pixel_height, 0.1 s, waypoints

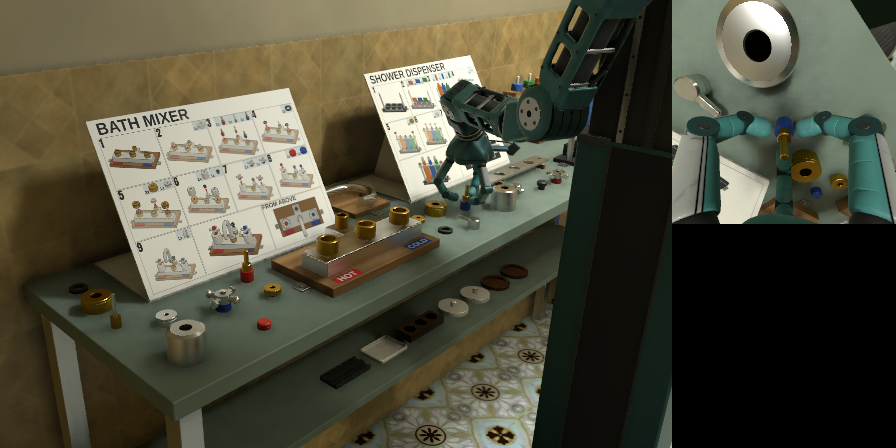R 286 508 1372, 0 100 0, -53 0 -84, 30, tips 0 -24 136, 20 12 136, -20 12 136. Base. Camera 526, 0 38 92, 100 -1 0

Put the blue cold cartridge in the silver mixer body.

R465201017500501501491t500505500i496498500m504498500 B500500500
